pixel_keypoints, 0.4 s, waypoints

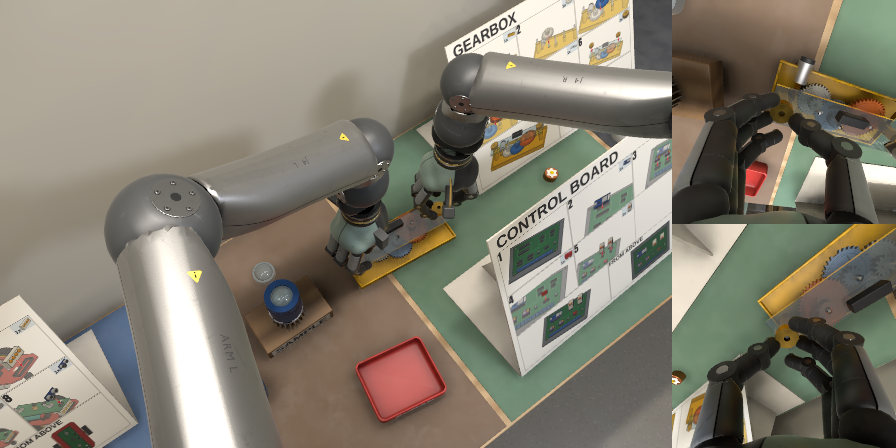R 185 -38 1014, 4 46 89, -100 -2 6, 15, tips 0 -13 144, 23 14 146, 0 20 146, -23 6 144. L 43 48 976, 4 46 89, 74 -61 28, 15, tips 0 14 143, 23 -13 146, 0 -19 147, -23 -7 144. Base. Camera 961, -5 -46 -89

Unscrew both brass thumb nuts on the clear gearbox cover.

R604415499599464503593477494t500517492i500490497m500490497r500498499 L525483506524525505526541506t500486494i500509496m500516494r500503499 B500500500
